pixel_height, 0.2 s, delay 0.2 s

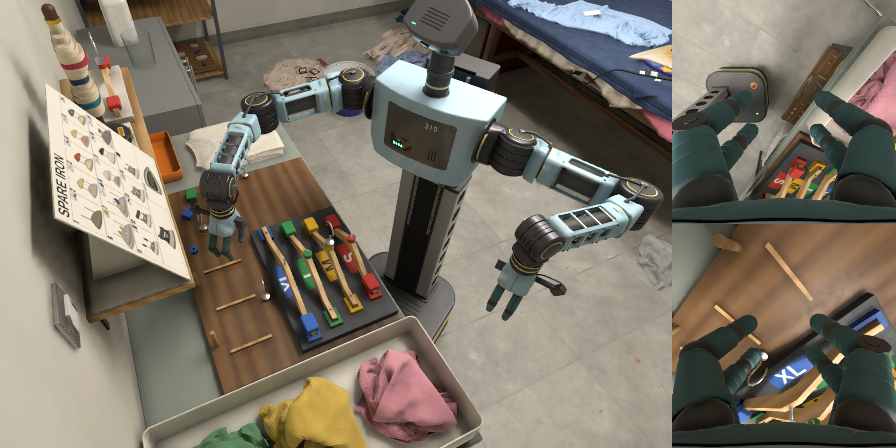R -269 938 753, -4 100 0, 29 1 96, 47, tips 18 -32 131, 19 31 132, -19 31 131, -19 -31 131. L 396 861 542, 0 100 0, -59 0 -81, 54, tips 18 35 131, 19 -35 131, -19 -34 131, -19 35 131. Base. Camera 1091, 1 75 66, 100 -2 0

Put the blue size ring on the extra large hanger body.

R204240093499460503499t500500500i500500500m500500500r500500500 L503299229500500500501i500499500m500500500r500500499 B500500500
